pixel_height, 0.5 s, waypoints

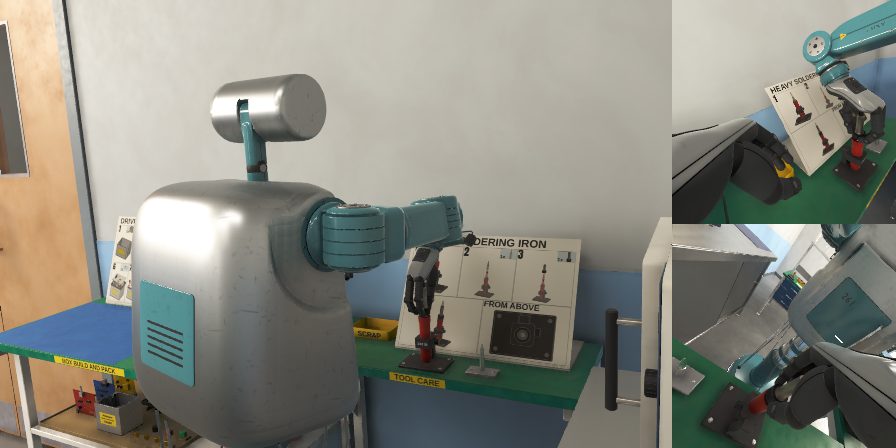R 172 448 1418, 0 100 0, -63 0 -78, 20, tips 14 29 124, 22 64 125, 4 62 125. L -9 387 1521, 39 86 -31, -72 8 -69, 21, tips 15 -29 124, 21 -65 126, 4 -65 125. Base. Camera 586, -1 17 99, 100 7 0

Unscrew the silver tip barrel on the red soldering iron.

R423307138500380500485t502515496i499489496m500497498 L342275199t500501500i500500500m500500500 B500500500
